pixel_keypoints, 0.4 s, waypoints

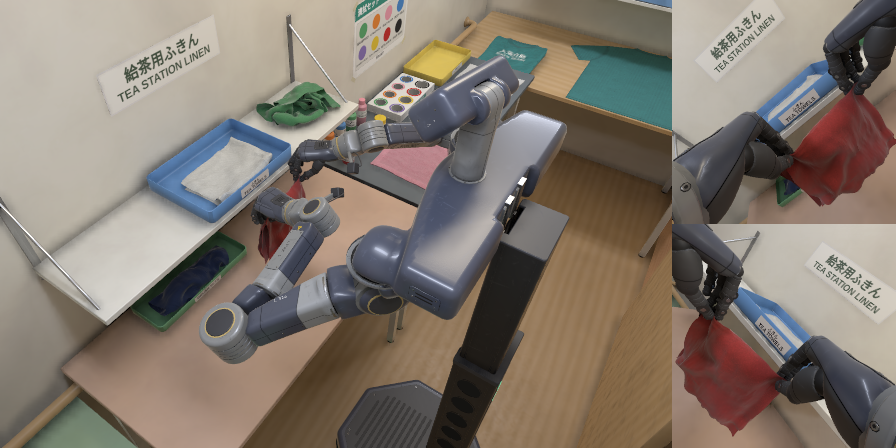R -100 -127 1396, -43 59 68, -90 -36 -26, 0, tips 13 38 124, 18 52 126, 4 52 126, -13 47 122, -28 49 110. L -165 -21 1295, -32 41 85, 66 75 -11, 0, tips 14 -40 124, 20 -52 126, 4 -51 126, -12 -47 122, -28 -49 109. Base. Camera 1279, 0 -69 -72

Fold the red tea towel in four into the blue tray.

R479364479464414480458409480t506530486i501483493m501491496r500500500l500500500 L444434476436475478428463479t505471487i500519492m501509496r500500500l500500500
